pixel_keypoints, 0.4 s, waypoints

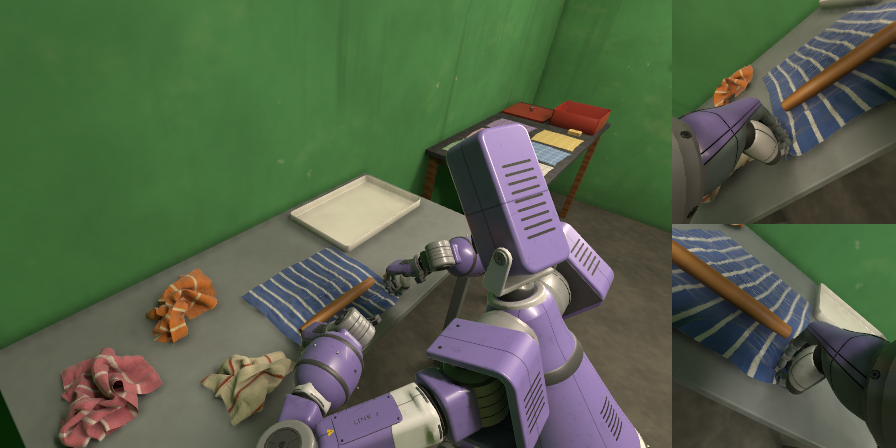R 183 209 1227, -5 83 56, -73 -41 55, 7, tips 16 40 121, 21 61 124, 4 64 124, -13 62 122. L -39 330 1003, -5 82 56, 73 42 -55, 0, tips 14 -50 120, 21 -55 125, 5 -51 123, -12 -51 122. Base. Camera 1702, 5 -83 -56

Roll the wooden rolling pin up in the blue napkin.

R563556502560604504555599500t500508498i500493499m500495499r500496500 L485645500t504485492i499513494m500504498r500500500 B500500500
